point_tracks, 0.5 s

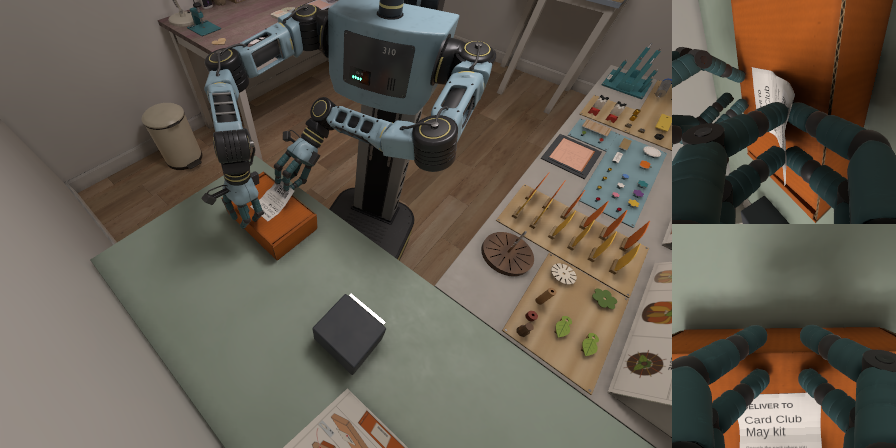R -242 -20 834, -10 66 75, -71 -57 41, 22, tips 19 -19 131, 19 19 131, -19 19 131, -19 -19 131. L -145 -111 876, -55 81 20, 45 9 89, 0, tips 18 9 130, 19 -5 129, -19 -6 129, -19 8 129. Base. Camera 752, 0 -59 -81
0: (237.6, 181.1, 0.744)
1: (248.2, 219.9, 0.825)
2: (238.9, 211.0, 0.842)
3: (0.019, -0.019, 0.131)
4: (0.019, 0.019, 0.131)
5: (-0.019, 0.019, 0.131)
6: (-0.019, -0.019, 0.131)
10: (305.8, 146.1, 0.852)
11: (285.2, 183.9, 0.885)
12: (280.9, 182.5, 0.867)
13: (0.018, 0.009, 0.130)
14: (0.019, -0.005, 0.129)
15: (-0.019, -0.006, 0.129)
16: (-0.019, 0.008, 0.129)
base: (0.000, 0.000, 0.000)

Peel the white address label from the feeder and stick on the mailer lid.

0: (237.7, 182.8, 0.749)
1: (248.0, 221.3, 0.830)
2: (238.8, 212.5, 0.847)
5: (-0.019, 0.024, 0.133)
6: (-0.019, -0.021, 0.133)
10: (299.9, 135.5, 0.812)
11: (278.7, 175.7, 0.844)
12: (274.0, 174.1, 0.826)
13: (0.018, 0.007, 0.128)
14: (0.019, 0.000, 0.127)
15: (-0.019, -0.001, 0.127)
16: (-0.019, 0.002, 0.127)
